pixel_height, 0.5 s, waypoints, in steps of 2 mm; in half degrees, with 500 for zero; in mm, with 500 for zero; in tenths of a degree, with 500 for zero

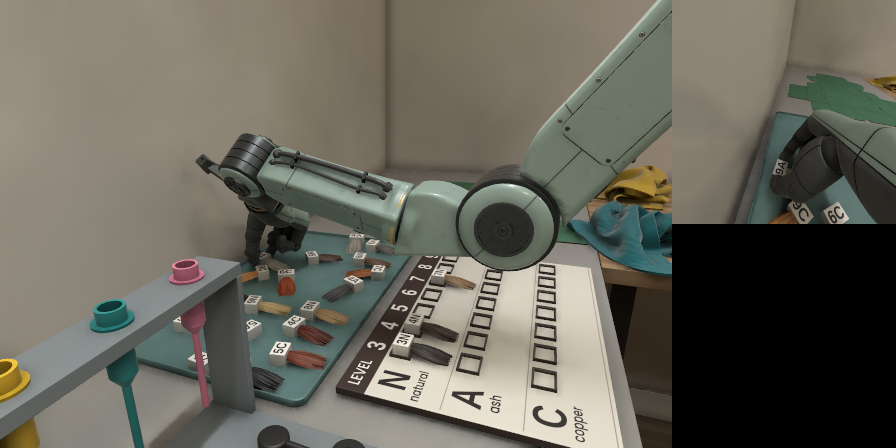R -146 323 802, -35 90 25, 58 0 81, 12, tips 19 34 149, 20 78 151, 8 52 90, -14 48 79. Base. Camera 1149, -1 32 95, 100 3 0

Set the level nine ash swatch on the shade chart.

R262244421500500500488t501515496i502485496m500500494r500500494 B500500500
